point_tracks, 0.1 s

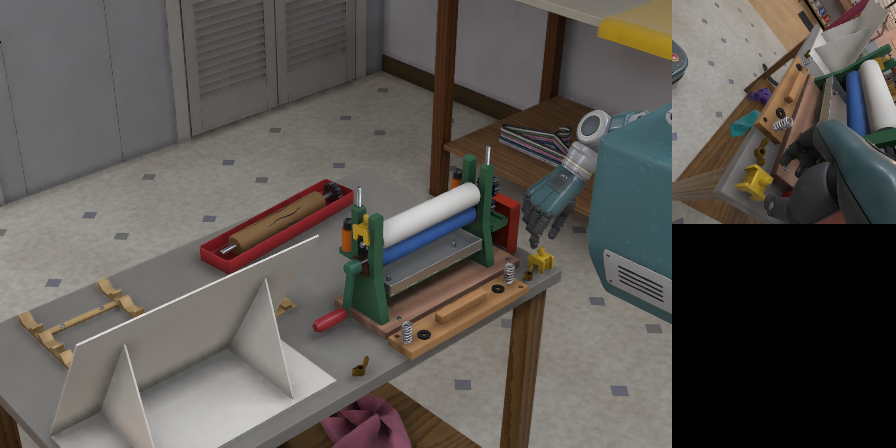R 393 26 1996, -13 76 64, -77 33 -55, 22, tips 15 21 125, 15 72 126, 6 44 74, -9 40 66, -21 39 60. Base. Camera 1116, -1 -86 -51
0: (559.6, 187.3, 1.920)
1: (550.0, 233.0, 2.008)
2: (535.4, 240.5, 1.985)
3: (0.015, 0.021, 0.125)
4: (0.015, 0.072, 0.126)
5: (0.006, 0.044, 0.074)
6: (-0.009, 0.040, 0.066)
7: (-0.021, 0.039, 0.060)
base: (0.000, 0.000, 0.000)

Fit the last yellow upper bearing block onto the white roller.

0: (558.5, 195.8, 1.929)
1: (549.1, 241.0, 2.017)
2: (534.5, 248.5, 1.995)
6: (-0.010, 0.040, 0.066)
